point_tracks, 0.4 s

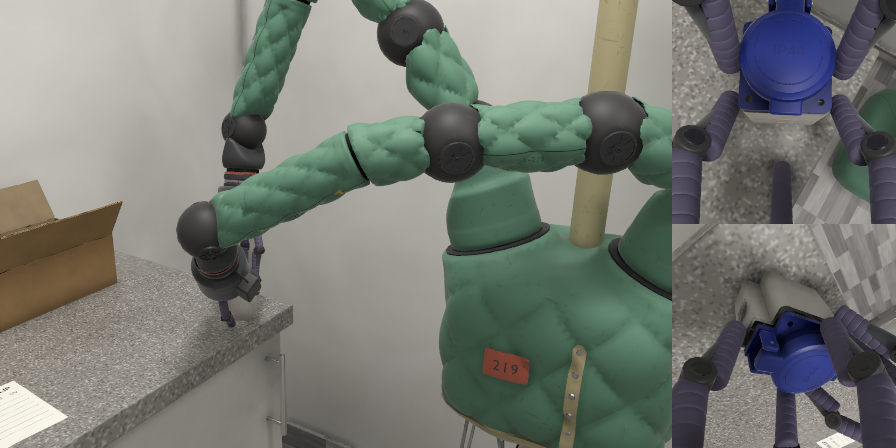R -168 81 1168, -4 100 5, 84 6 -55, 56. L -171 127 1126, 3 49 87, 89 -41 20, 64. Camera 1404, 1 -95 -33
0: (240.9, 200.6, 1.162)
1: (222.3, 267.4, 1.189)
2: (255.5, 271.9, 1.148)
10: (220.2, 268.4, 1.021)
11: (255.7, 288.2, 1.134)
12: (209.7, 310.0, 1.117)

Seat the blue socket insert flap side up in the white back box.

0: (240.8, 203.9, 1.164)
1: (224.3, 270.8, 1.189)
2: (253.2, 274.8, 1.153)
10: (220.2, 268.6, 1.021)
11: (253.1, 289.5, 1.133)
12: (212.2, 308.9, 1.118)
